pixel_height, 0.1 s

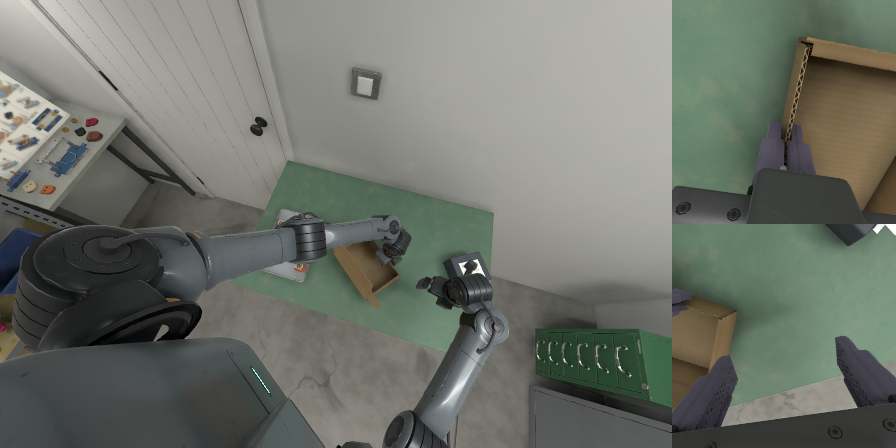R 312 801 102, -3 100 9, 88 7 -47, 94. L 192 939 247, -1 100 0, -84 -1 -55, 7. Base. Camera 986, 0 92 39, 100 0 0

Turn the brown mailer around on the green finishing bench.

R434292185 L385262045500519500493 B500500500
